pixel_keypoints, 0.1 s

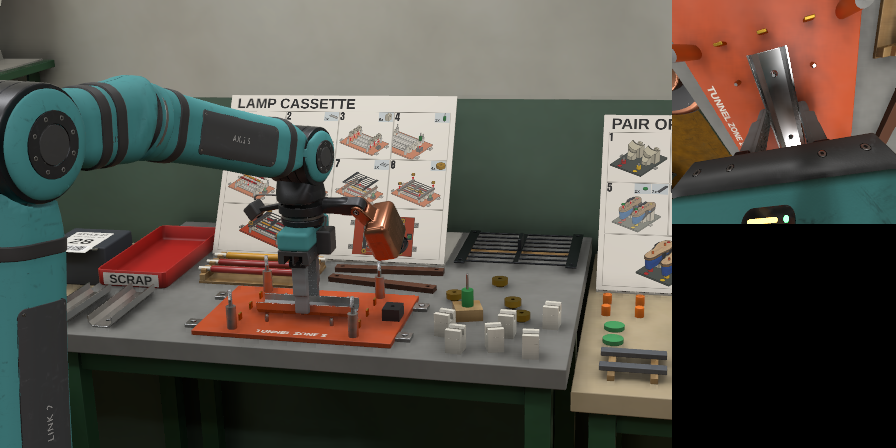R -43 114 1643, 5 96 28, 27 -28 92, 40. Camera 598, -4 -96 -28

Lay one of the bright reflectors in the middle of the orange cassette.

R466498500464624497477601503
